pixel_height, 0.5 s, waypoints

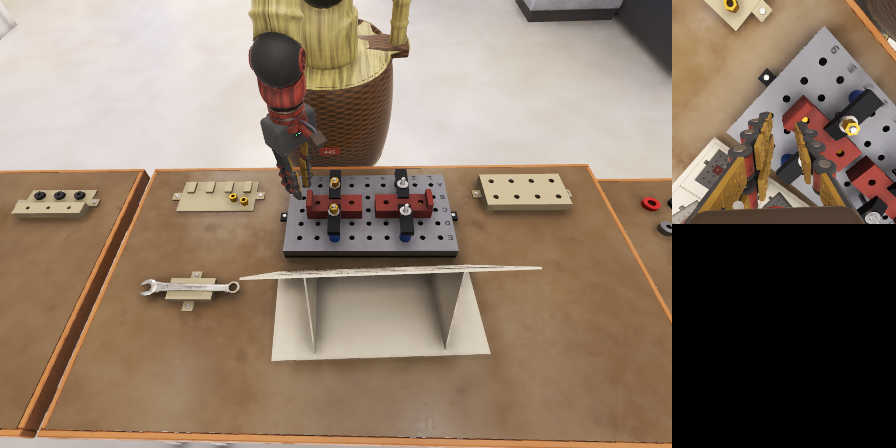R -100 567 521, 0 100 -1, 71 1 70, 24. Base. Camera 709, -3 81 59, 100 4 0

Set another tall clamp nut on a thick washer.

R242172127501482501500 B500500500
